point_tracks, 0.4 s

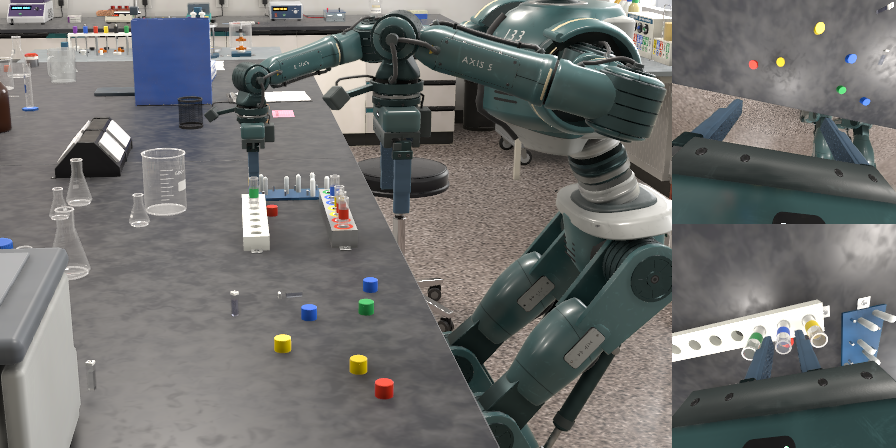R -172 -97 2133, 1 96 29, -10 -29 95, 31. L 79 -44 1374, 0 95 30, -9 -30 95, 110. Base. Camera 613, 0 -96 -29
0: (251.2, 119.9, 2.098)
1: (253.2, 179.4, 2.109)
2: (252.6, 173.5, 2.157)
10: (395.2, 102.6, 1.339)
11: (386.7, 178.4, 1.436)
12: (400.9, 204.2, 1.313)
base: (0.000, 0.000, 0.000)

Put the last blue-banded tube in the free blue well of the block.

0: (251.2, 119.8, 2.098)
1: (253.1, 178.1, 2.119)
2: (252.8, 174.5, 2.148)
10: (395.3, 102.7, 1.339)
11: (386.8, 178.5, 1.436)
12: (401.0, 204.3, 1.313)
